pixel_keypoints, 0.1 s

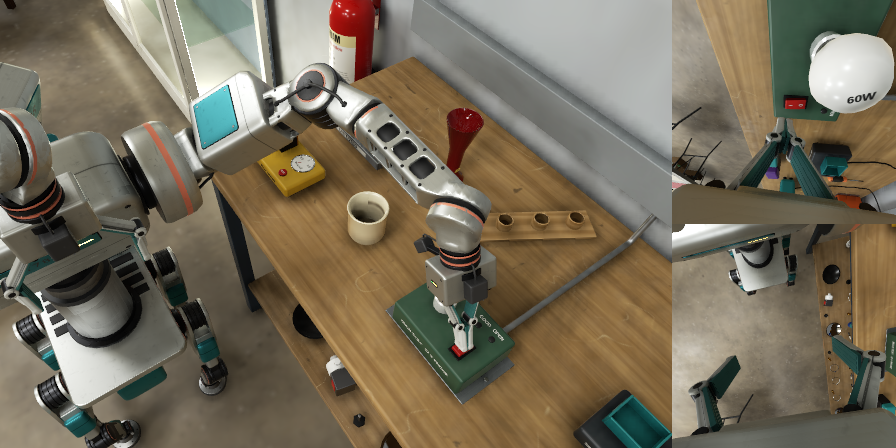R -350 81 749, 0 60 80, 83 -45 34, 144. L 225 205 917, 16 84 52, 91 -32 24, 0. Camera 994, 0 -60 -80

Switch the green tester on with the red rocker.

R223508500 L619607533627680530617686530
